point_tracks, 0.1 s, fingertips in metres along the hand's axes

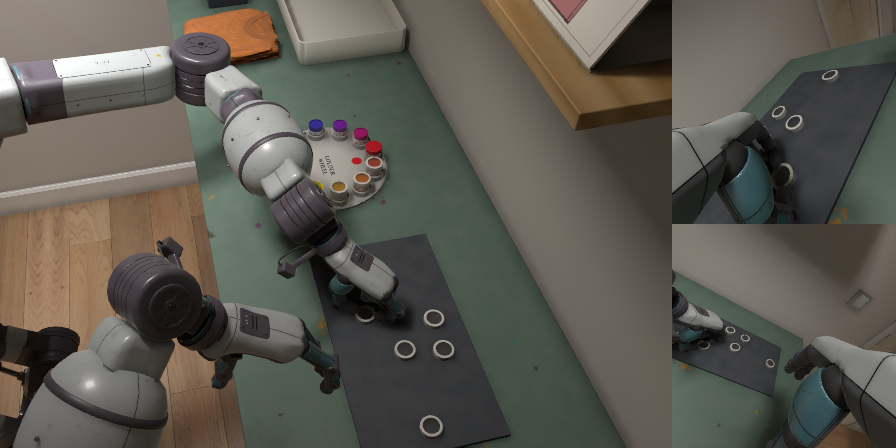R -85 206 970, 0 67 74, 100 -4 4, 119, tips 21 -14 152, 30 130 154, 6 130 155. L 56 165 1305, 2 67 74, -96 -20 21, 16, tips 24 -32 133, 26 -82 134, 9 -54 81. Base. Camera 1088, 0 -67 -74
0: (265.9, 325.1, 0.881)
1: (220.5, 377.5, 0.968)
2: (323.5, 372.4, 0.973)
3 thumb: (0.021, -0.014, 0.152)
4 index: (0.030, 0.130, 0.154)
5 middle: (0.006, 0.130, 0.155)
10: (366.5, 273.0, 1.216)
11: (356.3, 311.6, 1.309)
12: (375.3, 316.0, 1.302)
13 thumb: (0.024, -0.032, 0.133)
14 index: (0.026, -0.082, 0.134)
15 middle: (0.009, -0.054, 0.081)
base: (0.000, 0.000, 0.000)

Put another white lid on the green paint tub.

0: (267.2, 325.7, 0.882)
1: (221.6, 378.1, 0.968)
2: (324.5, 373.0, 0.974)
10: (367.1, 274.1, 1.218)
11: (360.6, 313.4, 1.309)
12: (371.9, 316.0, 1.305)
13 thumb: (0.025, -0.042, 0.129)
14 index: (0.028, -0.070, 0.130)
15 middle: (0.009, -0.055, 0.080)
